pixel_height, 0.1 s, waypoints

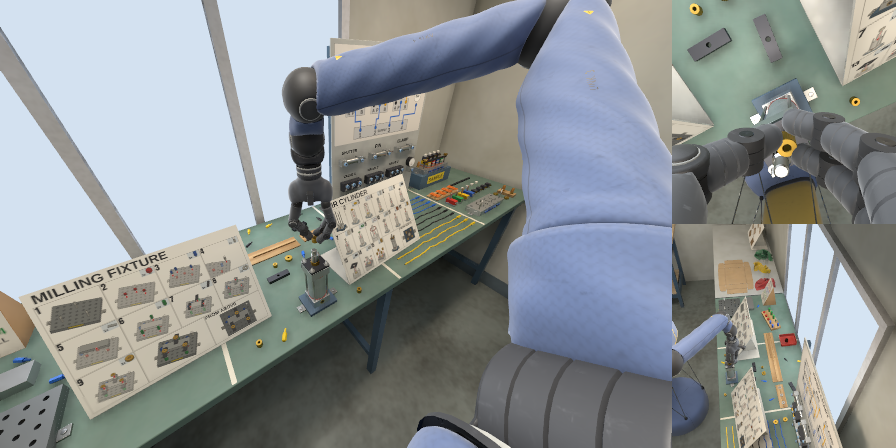R -65 389 518, 0 100 0, 100 0 8, 3, tips 0 -13 175, 15 8 176, -15 17 178. Base. Camera 633, 0 57 83, 100 0 0

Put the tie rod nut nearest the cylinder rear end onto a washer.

R315238227500499499497t500506498i500500500m500490497 B500500499
